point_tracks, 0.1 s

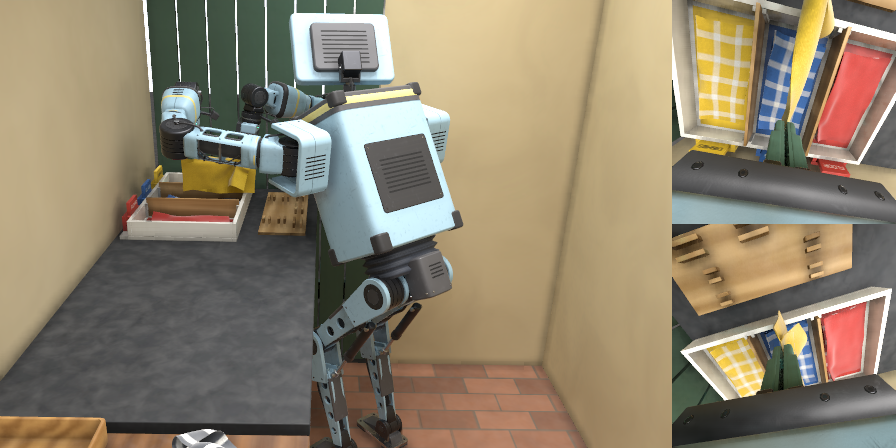R -298 -222 2129, -16 94 31, -3 31 -95, 2. L -485 -230 2127, -2 93 36, -1 36 -93, 2. Base. Camera 1569, 3 -93 -36
0: (250.2, 121.2, 2.092)
1: (246.4, 155.9, 2.140)
2: (245.3, 157.3, 2.118)
10: (187.8, 118.6, 2.084)
11: (189.3, 155.1, 2.116)
12: (190.8, 153.3, 2.137)
base: (0.000, 0.000, 0.000)

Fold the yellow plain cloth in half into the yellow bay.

0: (245.6, 120.5, 2.112)
1: (240.0, 154.9, 2.154)
2: (238.9, 156.0, 2.133)
10: (181.4, 117.9, 2.096)
11: (182.7, 154.1, 2.129)
12: (184.3, 152.3, 2.151)
